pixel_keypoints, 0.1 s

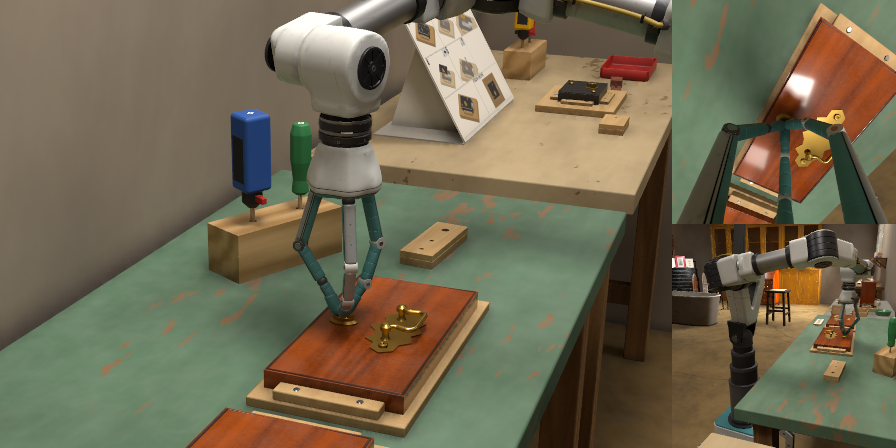R 7 98 1323, -2 94 33, 93 14 -34, 0, tips 0 -4 198, 5 3 198, -3 4 198. Base. Camera 1428, 1 -94 -33

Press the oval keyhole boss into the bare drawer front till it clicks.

R507454495495596495514601494t500510496i487491494m513491494
